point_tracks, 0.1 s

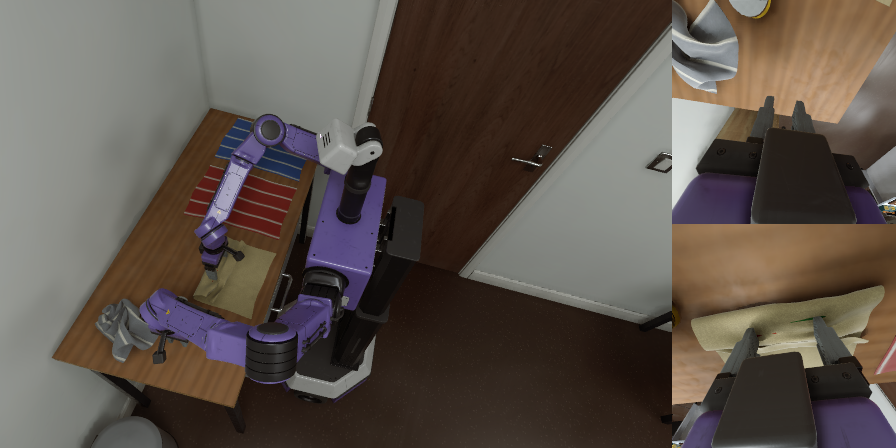R -393 137 1329, -15 56 82, 21 -79 58, 80. L -425 311 1079, -14 56 82, 97 25 -1, 29. Base. Camera 1365, 14 -56 -82
0: (213.4, 245.6, 1.231)
1: (211.2, 277.0, 1.300)
2: (222.7, 251.5, 1.358)
10: (169.3, 322.0, 0.981)
11: (186.8, 340.1, 1.079)
12: (169.5, 335.5, 1.079)
base: (0.000, 0.000, 0.000)

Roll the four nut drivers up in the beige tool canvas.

0: (213.6, 246.0, 1.233)
1: (211.6, 277.4, 1.302)
2: (223.1, 252.0, 1.359)
10: (169.2, 322.0, 0.981)
11: (186.7, 340.1, 1.079)
12: (169.4, 335.5, 1.079)
